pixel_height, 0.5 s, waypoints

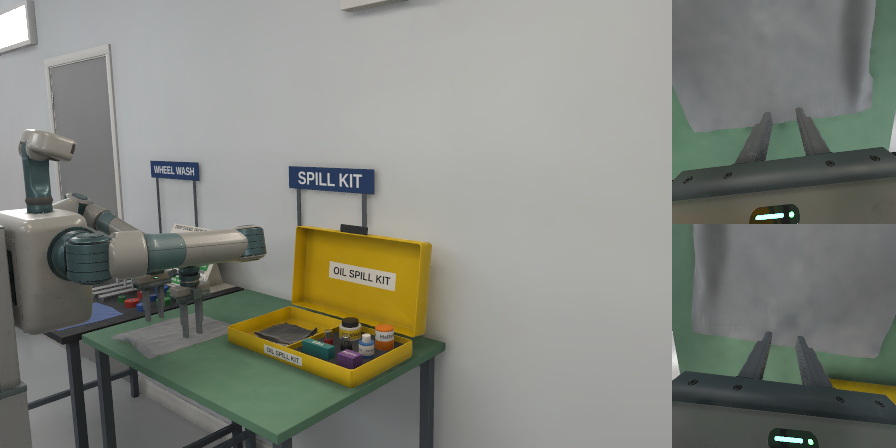R -497 658 1810, 0 100 0, 67 0 74, 41. L -680 657 1977, 0 100 0, -67 0 -74, 41. Base. Camera 697, 0 16 99, 100 1 0

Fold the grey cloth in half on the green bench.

R192339011500500500500 L154322013500500500500 B500500500
